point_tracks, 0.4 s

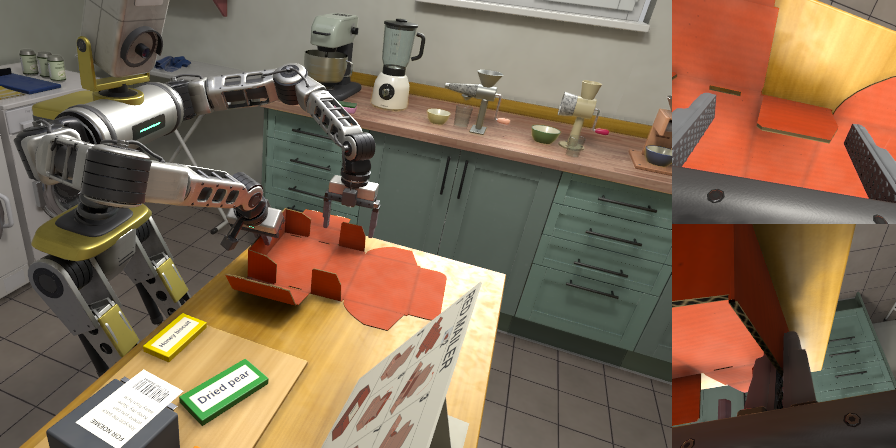R -164 34 1177, 8 47 88, -96 -21 20, 2. L 31 8 1254, -10 88 47, 96 21 -20, 104. Base. Camera 648, 10 -88 -47
0: (252.4, 212.6, 1.071)
1: (268.4, 238.9, 1.174)
2: (259.4, 236.8, 1.179)
10: (353.3, 181.6, 1.198)
11: (372.1, 231.6, 1.242)
12: (323.8, 220.9, 1.267)
base: (0.000, 0.000, 0.000)

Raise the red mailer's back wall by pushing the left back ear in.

0: (252.8, 217.2, 1.076)
1: (268.0, 243.1, 1.179)
2: (260.0, 241.2, 1.183)
10: (347.5, 186.1, 1.210)
11: (366.1, 235.6, 1.254)
12: (318.2, 224.9, 1.278)
